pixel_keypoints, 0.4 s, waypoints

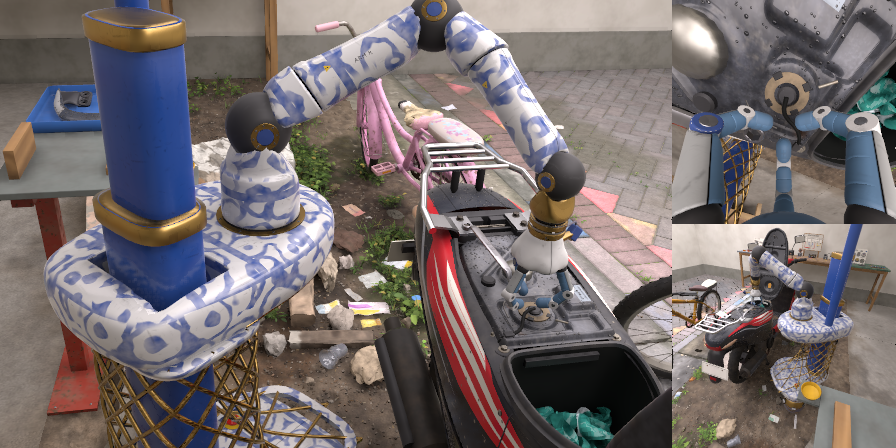R 333 137 1162, -5 84 54, 13 55 -83, 28, tips 0 -22 132, 19 11 132, -19 11 133. Base. Camera 705, 3 -87 -49

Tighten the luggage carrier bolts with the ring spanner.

R691534492673609487680628498t500508495i499500500m501500500 B500500500
